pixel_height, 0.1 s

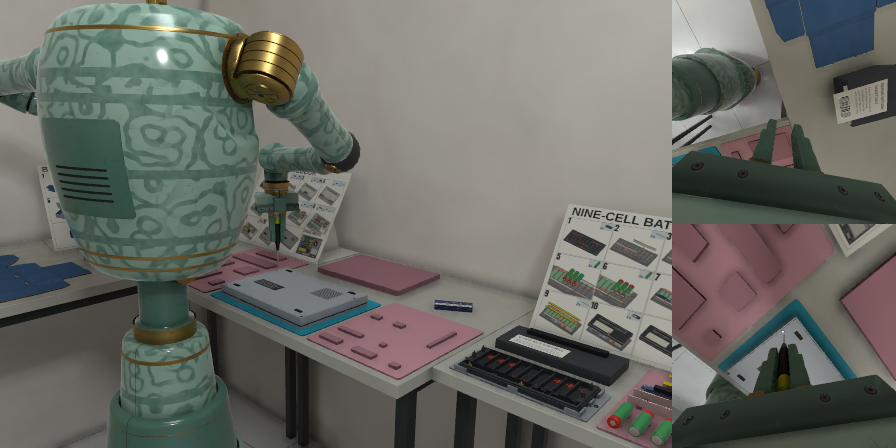R -156 380 1494, 1 100 0, 95 -1 31, 14. L -585 307 1503, 0 100 1, -25 -1 97, 22. Base. Camera 506, 0 22 97, 100 -1 0

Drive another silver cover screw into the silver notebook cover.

R286234134500521500487 L117207199
